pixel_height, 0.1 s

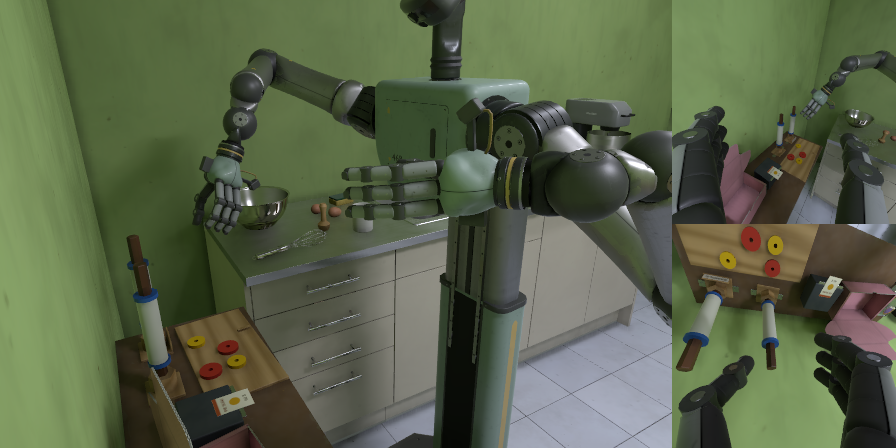R -296 344 959, -31 85 -43, 72 -8 -69, 71, tips 0 -44 145, 23 42 147, 0 45 146, -23 43 146. L 57 159 586, -86 7 51, 51 0 86, 126, tips 0 76 145, 23 -74 147, 0 -74 147, -23 -74 147. Base. Camera 728, -1 35 94, 100 4 0

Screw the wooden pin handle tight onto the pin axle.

R217221375500488509499i500500500m500499500r500500500 L383177570500500500500 B500500500
